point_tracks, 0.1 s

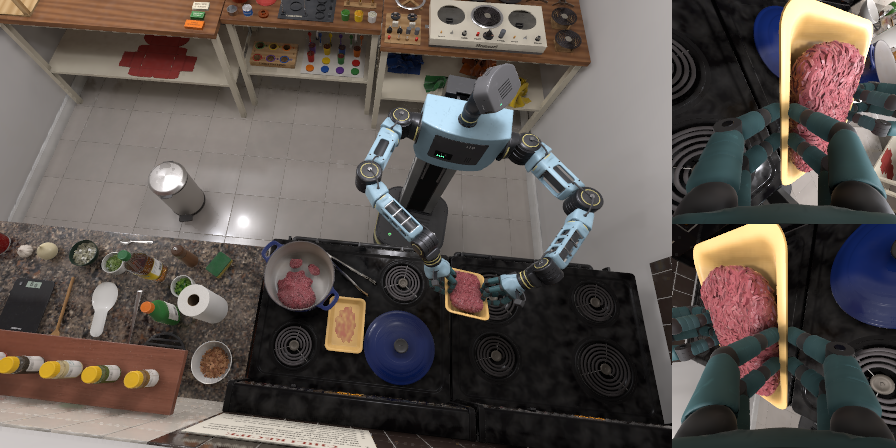R 390 224 1281, 47 74 49, -86 25 45, 2, tips 19 -10 129, 19 8 130, -19 8 130, -19 -10 130. L 523 254 1268, -65 48 59, -73 -61 -30, 2, tips 19 10 130, 19 -8 130, -19 -8 130, -19 10 130. Base. Camera 1490, -1 -37 -93
0: (433.8, 263.1, 1.223)
1: (448.2, 285.8, 1.276)
2: (442.1, 286.8, 1.286)
3: (0.019, -0.010, 0.129)
4: (0.019, 0.008, 0.130)
5: (-0.019, 0.008, 0.130)
6: (-0.019, -0.010, 0.130)
10: (516.5, 282.4, 1.197)
11: (482.3, 293.8, 1.264)
12: (486.1, 297.3, 1.271)
13: (0.019, 0.010, 0.130)
14: (0.019, -0.008, 0.130)
15: (-0.019, -0.008, 0.130)
16: (-0.019, 0.010, 0.130)
base: (0.000, 0.000, 0.000)

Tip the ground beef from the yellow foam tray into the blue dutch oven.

0: (433.3, 262.6, 1.222)
1: (447.5, 285.4, 1.276)
2: (441.8, 286.3, 1.285)
3: (0.019, 0.008, 0.120)
4: (0.019, -0.020, 0.112)
5: (-0.019, -0.020, 0.112)
6: (-0.019, 0.019, 0.112)
10: (516.5, 281.9, 1.196)
11: (482.4, 293.6, 1.264)
12: (485.9, 296.8, 1.270)
13: (0.019, -0.009, 0.119)
14: (0.019, 0.020, 0.112)
15: (-0.019, 0.020, 0.112)
16: (-0.019, -0.020, 0.112)
base: (-0.001, -0.004, -0.005)
